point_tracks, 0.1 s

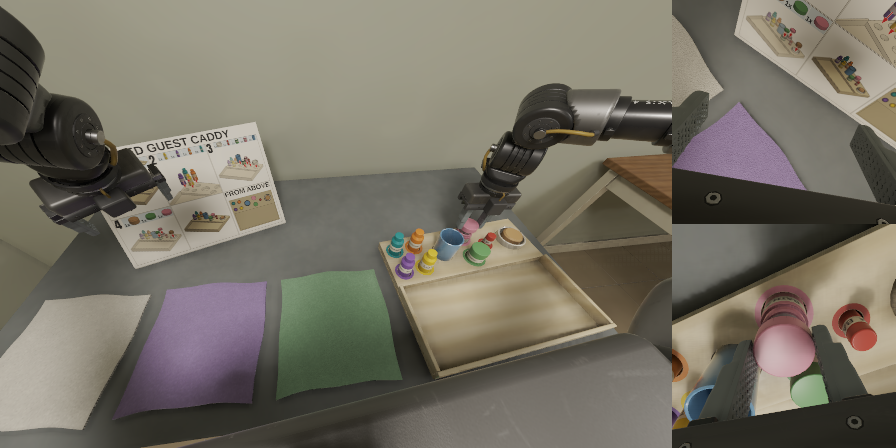R 356 -2 610, 0 66 75, 100 -2 2, 43. L -365 -25 408, -35 32 88, 69 -54 48, 110. Base. Head -11 49. Camera 554, 0 -66 -75
0: (492.6, 187.3, 0.519)
1: (457.4, 222.6, 0.609)
2: (481.0, 222.1, 0.610)
10: (90.4, 174.2, 0.303)
11: (167.6, 191.2, 0.439)
12: (85.4, 229.1, 0.377)
base: (0.000, 0.000, 0.000)
head: (-0.200, 0.850)

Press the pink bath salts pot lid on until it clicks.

0: (490.7, 190.4, 0.526)
1: (457.9, 224.8, 0.616)
2: (477.5, 224.4, 0.617)
10: (90.3, 174.2, 0.303)
11: (167.5, 191.3, 0.439)
12: (85.3, 229.1, 0.377)
base: (0.000, 0.000, -0.001)
